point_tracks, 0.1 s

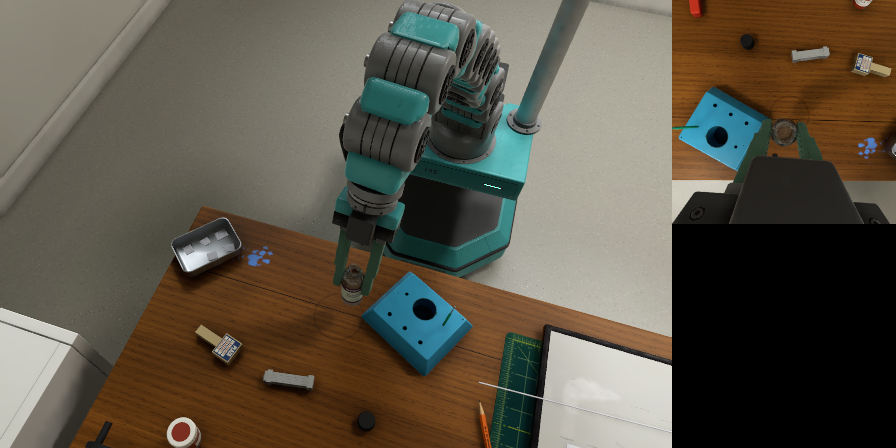R 24 80 761, -15 79 60, -93 -31 18, 30. Camera 774, 1 -54 -84
0: (367.8, 211.2, 0.689)
1: (368.9, 286.0, 0.756)
2: (335.3, 274.0, 0.765)

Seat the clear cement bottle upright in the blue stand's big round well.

0: (395.3, 210.6, 0.681)
1: (397.4, 284.7, 0.749)
2: (365.9, 278.3, 0.754)
